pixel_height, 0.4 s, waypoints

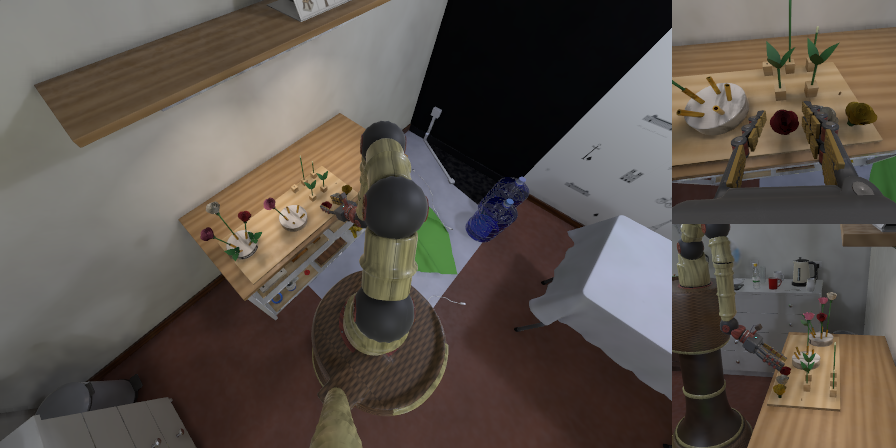R -34 995 684, -54 56 63, 76 0 65, 59. Base. Camera 1092, 0 87 50, 100 0 0

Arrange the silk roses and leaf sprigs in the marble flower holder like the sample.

R326205057 B500500500
